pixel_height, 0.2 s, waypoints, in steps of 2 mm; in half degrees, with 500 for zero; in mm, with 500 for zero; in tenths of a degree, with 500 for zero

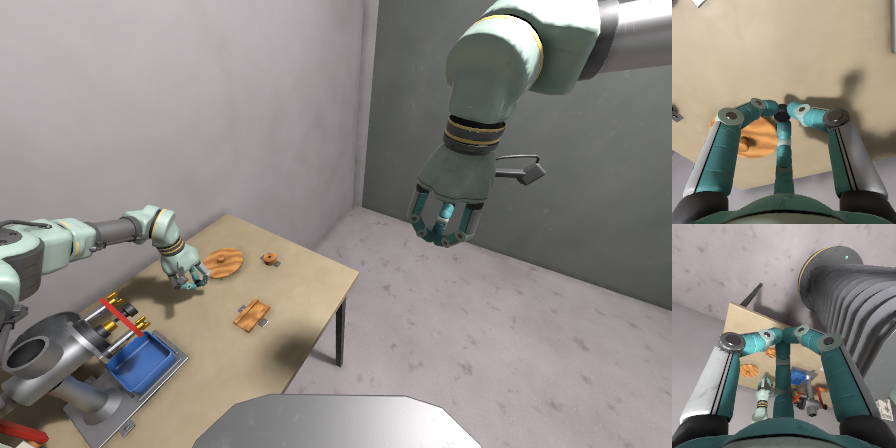R 157 270 288, 0 100 0, -57 0 -82, 0, tips 0 -10 144, 7 2 143, -6 2 143. L -422 624 462, 3 100 2, -49 4 -87, 14, tips 0 13 146, 14 -8 146, -14 -8 146. Base. Camera 1469, 0 65 76, 100 0 0

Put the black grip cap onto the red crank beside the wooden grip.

R434235599500500500513t500518490i478488483m522488483 L195267456508494484486t500492496i486507493m512506494 B500500500
